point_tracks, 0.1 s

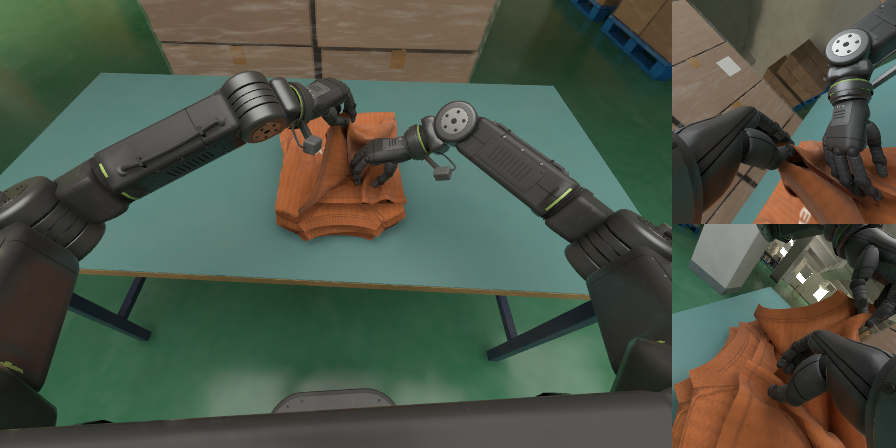R 66 -91 616, -28 52 80, -95 -25 -17, 25, tips 12 21 105, 18 58 105, 4 58 105, -10 58 102, -23 59 91. L 17 -190 537, 34 19 92, -58 81 5, 0, tips 15 -41 102, 19 -50 107, 5 -44 105, -11 -40 103, -23 -41 92. Base. Head -3 55. Camera 550, 0 -57 -82
0: (390.8, 136.8, 0.519)
1: (375.8, 182.8, 0.619)
2: (356.2, 177.0, 0.612)
3: (0.012, 0.021, 0.105)
4: (0.018, 0.058, 0.105)
5: (0.004, 0.058, 0.105)
6: (-0.010, 0.058, 0.102)
7: (-0.023, 0.059, 0.091)
10: (319.1, 77.7, 0.426)
11: (341.1, 124.5, 0.537)
12: (347.5, 115.6, 0.537)
13: (0.015, -0.041, 0.102)
14: (0.019, -0.050, 0.107)
15: (0.005, -0.044, 0.105)
16: (-0.011, -0.040, 0.103)
17: (-0.023, -0.041, 0.092)
base: (0.000, 0.000, 0.000)
head: (-0.052, 0.961)

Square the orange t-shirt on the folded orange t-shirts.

0: (396.4, 130.3, 0.504)
1: (378.2, 178.0, 0.605)
2: (358.2, 171.4, 0.596)
3: (0.013, 0.020, 0.104)
5: (0.004, 0.057, 0.105)
7: (-0.023, 0.060, 0.091)
10: (319.2, 77.6, 0.426)
11: (341.2, 124.5, 0.537)
12: (347.5, 115.5, 0.537)
13: (0.018, -0.068, 0.084)
14: (0.016, -0.025, 0.095)
15: (0.004, -0.036, 0.100)
16: (-0.011, -0.040, 0.102)
head: (-0.052, 0.960)
